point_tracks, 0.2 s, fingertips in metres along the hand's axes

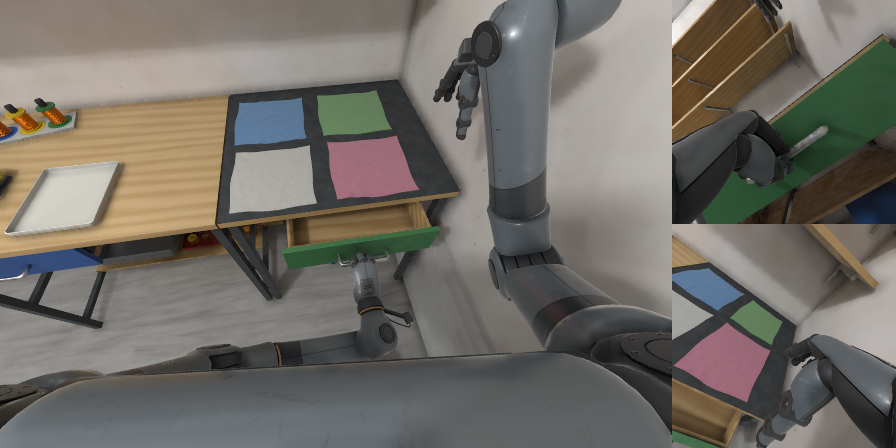R 226 -217 493, 0 54 84, -5 -84 54, 96, tips 17 -13 122, 29 106 123, 6 107 125, -18 107 121. L 77 108 738, -11 -26 96, 13 95 27, 0, tips 17 -41 122, 24 -52 124, 6 -49 123, -13 -42 56. Base. Head -3 57. Camera 1390, 0 -54 -84
0: (481.2, 40.8, 0.392)
1: (460.8, 130.7, 0.461)
2: (442.9, 94.6, 0.524)
3 thumb: (0.017, -0.013, 0.122)
4 index: (0.029, 0.106, 0.123)
5 middle: (0.006, 0.107, 0.125)
6 ring: (-0.018, 0.107, 0.121)
10: (372.0, 279.6, 0.623)
11: (361.9, 263.3, 0.741)
12: (361.2, 257.0, 0.736)
13 thumb: (0.017, -0.041, 0.122)
14 index: (0.024, -0.052, 0.124)
15 middle: (0.006, -0.049, 0.123)
16 ring: (-0.013, -0.042, 0.056)
base: (0.000, 0.000, 0.000)
head: (-0.051, 1.000)

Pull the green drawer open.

0: (481.4, 40.6, 0.390)
1: (460.8, 130.8, 0.460)
2: (442.9, 94.5, 0.523)
10: (372.8, 282.9, 0.616)
11: (362.5, 265.8, 0.734)
12: (361.8, 259.5, 0.729)
13 thumb: (0.021, -0.068, 0.109)
14 index: (0.023, -0.040, 0.118)
15 middle: (0.006, -0.038, 0.116)
16 ring: (-0.013, -0.042, 0.057)
